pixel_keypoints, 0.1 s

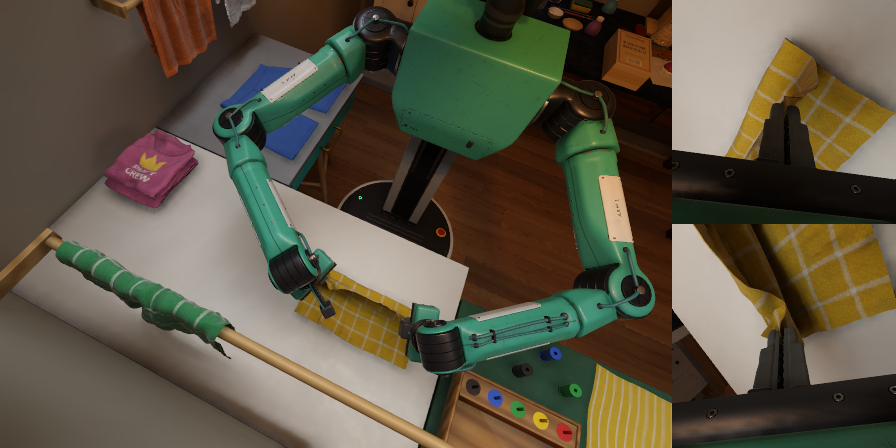R -35 132 842, 22 22 95, -69 72 -1, 2. L 176 233 808, -2 9 100, -17 98 -9, 2. Base. Camera 1664, 9 -49 -87

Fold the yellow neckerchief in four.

R478552498494555500486568498 L593640499578639497580619499
